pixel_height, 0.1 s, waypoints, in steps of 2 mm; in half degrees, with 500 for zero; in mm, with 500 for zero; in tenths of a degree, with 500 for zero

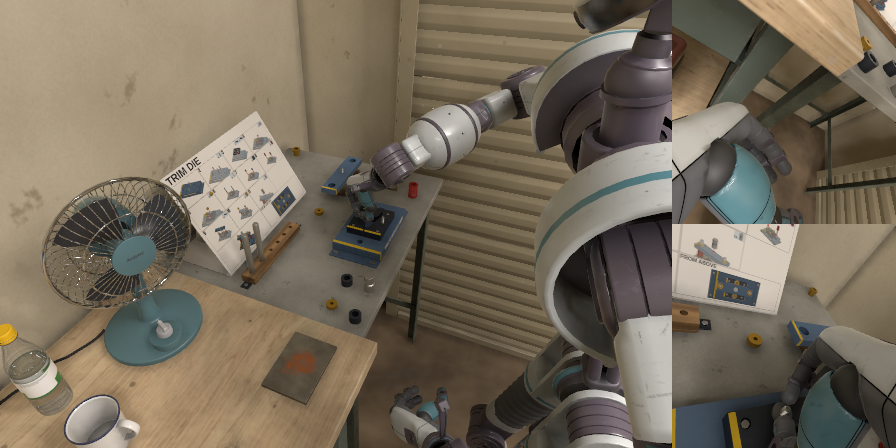R 41 781 1033, -2 100 2, -43 -2 90, 6, tips 24 38 134, 27 74 136, 9 54 83. L 167 917 546, 47 39 79, 84 -49 -25, 40, tips 21 -27 153, 30 -88 155, 6 -88 154. Base. Camera 1695, -2 62 78, 100 4 0

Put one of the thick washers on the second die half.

R359214456500500500494t500503499i500497499m500500500 L426394389500500500501t499500500i500500500 B500500500
